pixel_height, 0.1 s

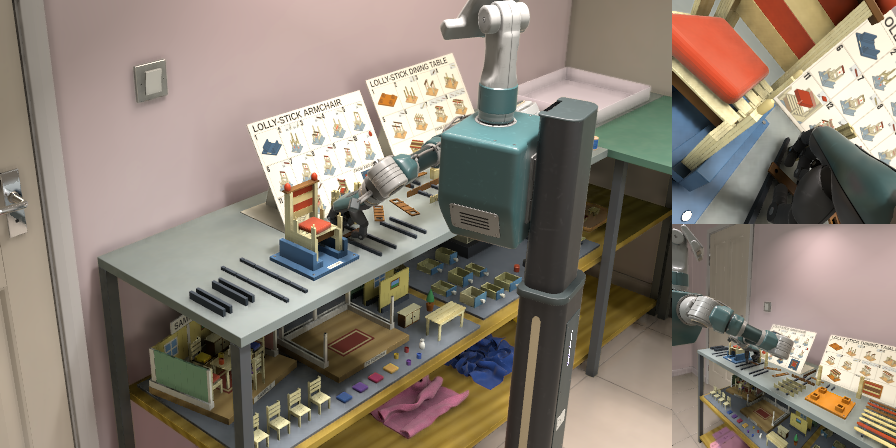R 36 1028 2079, 4 98 17, -79 -7 61, 13, tips 18 27 106, 17 67 107, 6 44 74, -10 40 66, -22 39 60. Base. Camera 1037, 0 43 90, 100 -1 0

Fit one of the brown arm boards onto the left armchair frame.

R348236006500500500501t500500500i500500500m500500499r500499500l501500500
